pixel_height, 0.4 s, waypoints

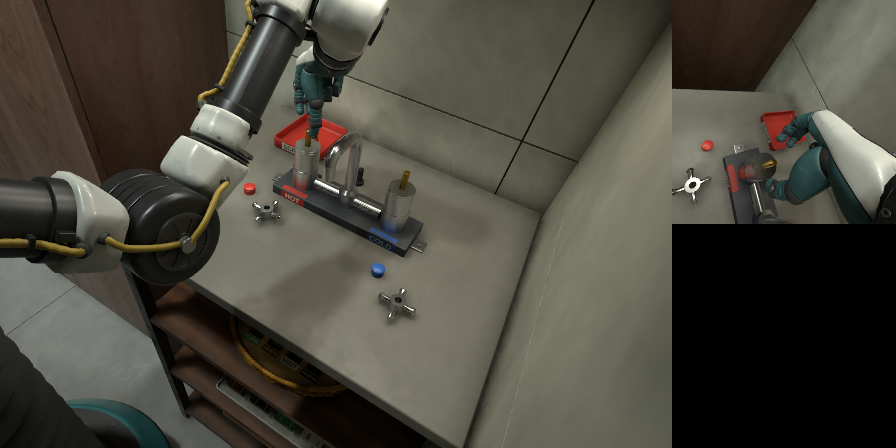R -5 344 589, 0 100 0, -24 0 97, 53, tips 15 13 124, 24 81 125, 6 81 125, -9 40 66, -21 39 59. Base. Camera 500, 8 70 71, 99 -11 0

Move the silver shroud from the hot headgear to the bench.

R307138115500500500493t500505500i500495500m500495500r500500500l500500500
